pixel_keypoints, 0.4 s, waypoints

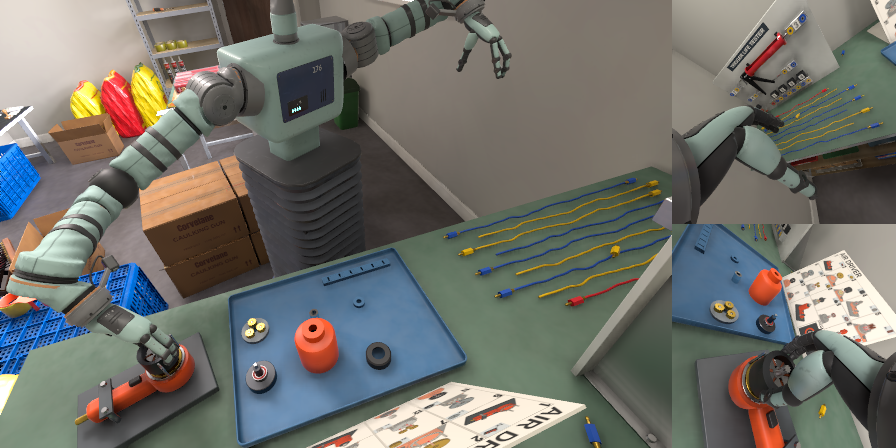R -315 219 573, 10 76 64, 92 18 -35, 51, tips 13 8 104, 20 72 105, 5 72 105. L 332 -356 761, 10 76 64, -67 -42 61, 81, tips 13 10 103, 18 -89 104, 3 -90 105. Base. Camera 609, -10 -76 -64

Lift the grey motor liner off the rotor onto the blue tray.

R278615478303671477328686485t501519497i499490499m500490498 L651179501622266501662275501 B500500500
